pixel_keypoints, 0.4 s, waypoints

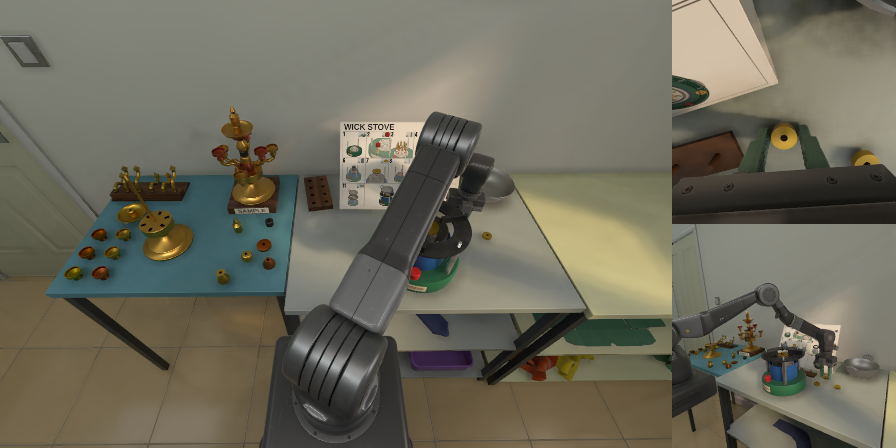R 420 -15 1058, 0 67 74, 97 17 -15, 35. Base. Head 0 48. Camera 1575, 0 -67 -75

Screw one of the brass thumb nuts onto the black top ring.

R630454499612491499625494501 B500500500
